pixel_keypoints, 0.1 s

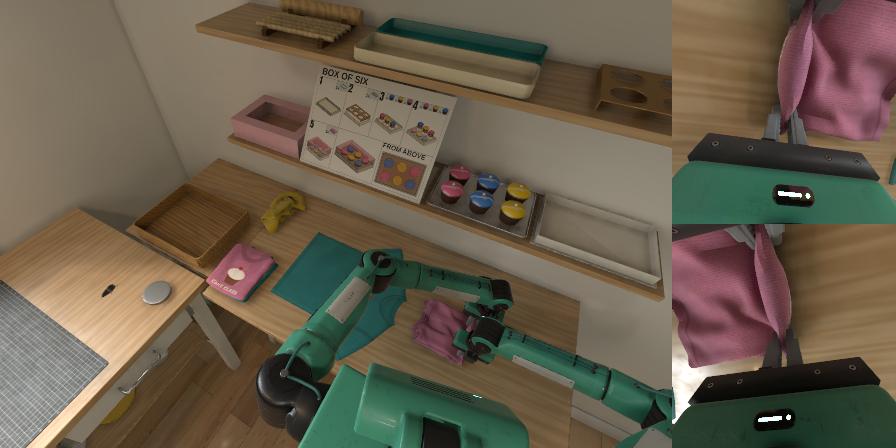R 404 415 1065, -2 57 82, 87 41 -26, 8. L 462 338 1132, -5 64 77, -87 -41 28, 11. Base. Camera 1091, 0 -66 -75

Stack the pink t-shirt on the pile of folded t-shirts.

R637675496622689495627694497 L647622497631644496637647498 B500500500
